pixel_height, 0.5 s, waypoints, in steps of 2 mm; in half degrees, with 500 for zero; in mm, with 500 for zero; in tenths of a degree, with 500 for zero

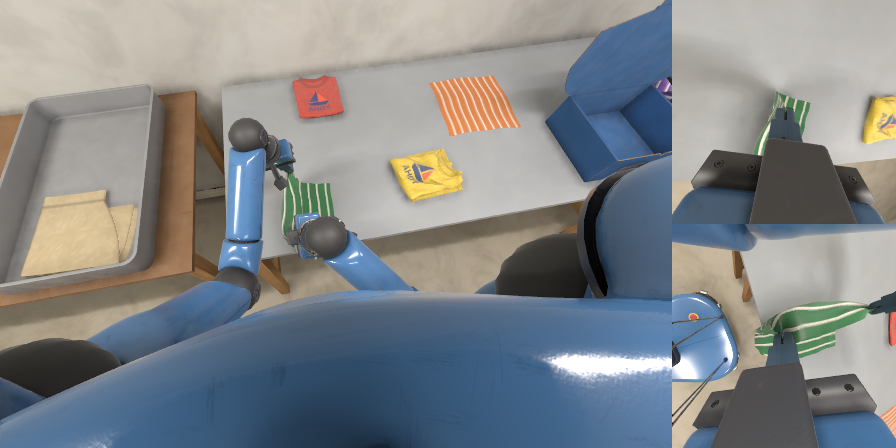R -94 646 254, -34 87 36, -12 -42 90, 2. L -139 652 467, 19 92 33, 96 -25 15, 2. Base. Camera 1594, 0 92 40, 100 0 0

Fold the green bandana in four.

R299235468502500499502 L288168465499502500502 B500500500
